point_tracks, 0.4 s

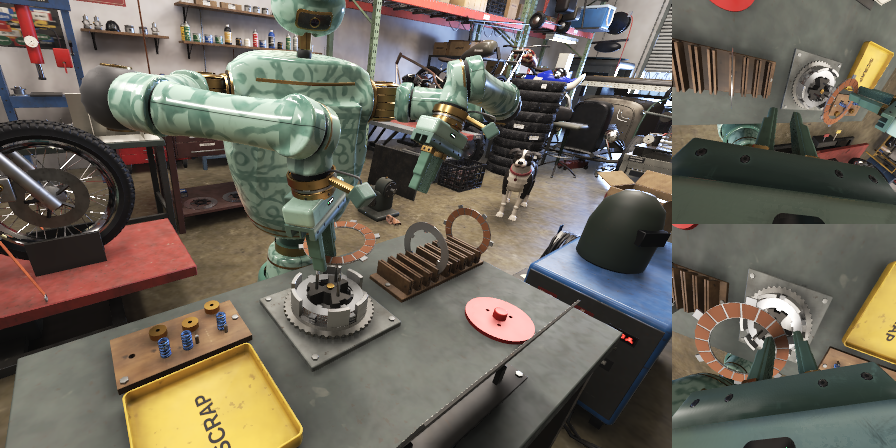R -19 53 546, 11 84 53, -40 53 -75, 27. L 167 -77 666, -36 91 19, -73 -15 -67, 20. Base. Camera 1304, 6 -90 -43
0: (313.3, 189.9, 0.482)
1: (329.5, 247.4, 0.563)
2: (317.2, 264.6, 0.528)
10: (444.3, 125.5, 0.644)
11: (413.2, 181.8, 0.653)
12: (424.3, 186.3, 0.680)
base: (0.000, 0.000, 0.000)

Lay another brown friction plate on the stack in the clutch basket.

0: (320.0, 209.6, 0.502)
1: (319.8, 273.0, 0.563)
2: (314.3, 279.1, 0.546)
10: (446.3, 134.9, 0.659)
11: (425.6, 193.7, 0.692)
12: (437.5, 192.3, 0.715)
